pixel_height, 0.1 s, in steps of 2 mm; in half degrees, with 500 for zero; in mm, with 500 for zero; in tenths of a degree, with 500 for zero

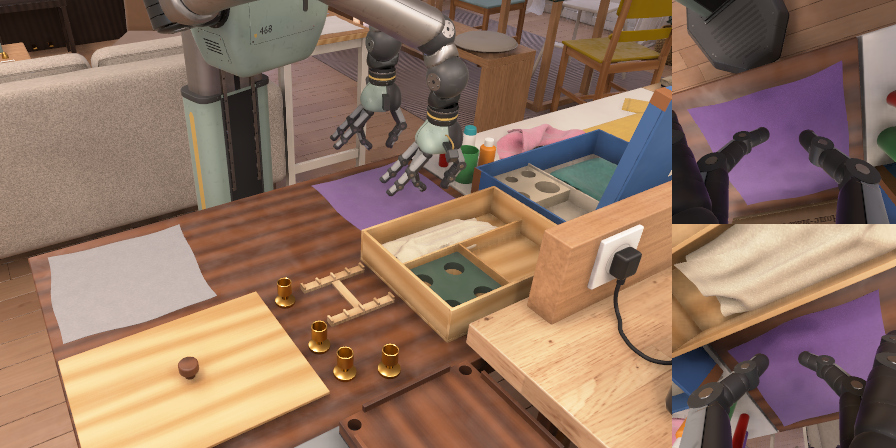R 204 612 1084, 0 100 8, -98 1 -21, 30, tips 0 -25 145, 23 99 133, 0 23 146, -23 100 131. L 102 611 1275, 0 100 0, 98 0 17, 30, tips 0 25 144, 23 -102 129, 0 -23 147, -23 -102 129. Base. Camera 1505, 0 55 84, 100 0 0

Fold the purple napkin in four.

R427183443497488499499t500500500i500504496m500501500r500503497 L373144443500487500500t500500500i500500500m500500500r500500500 B500500500
